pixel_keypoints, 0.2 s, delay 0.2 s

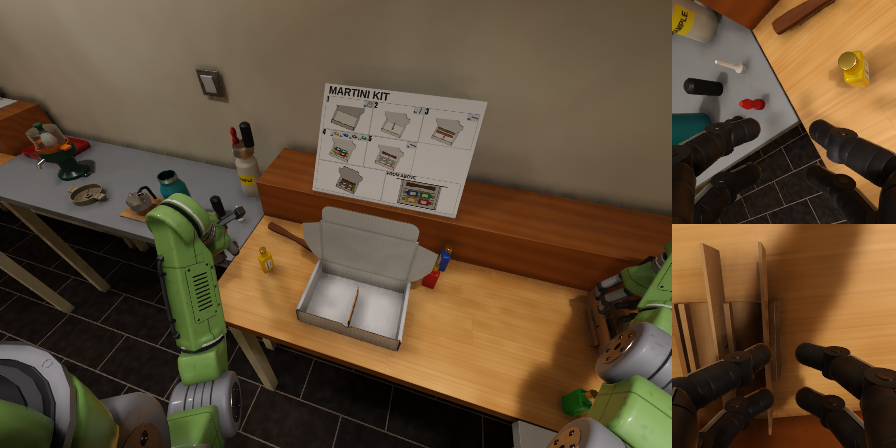R 635 195 661, -1 69 72, -93 -27 25, 16, tips 18 -16 146, 18 16 146, -18 16 146, -18 -16 146. L -282 38 717, -11 16 98, 54 84 -8, 33, tips 18 25 147, 18 -25 147, -18 -25 147, -18 25 146. Base. Camera 1570, 0 -69 -72

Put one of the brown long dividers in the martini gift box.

R817593531787638526766629528t500500500i500499500m500499500r500500500 L370512500392537499380506500i500499500m500499500r500501500 B500500500
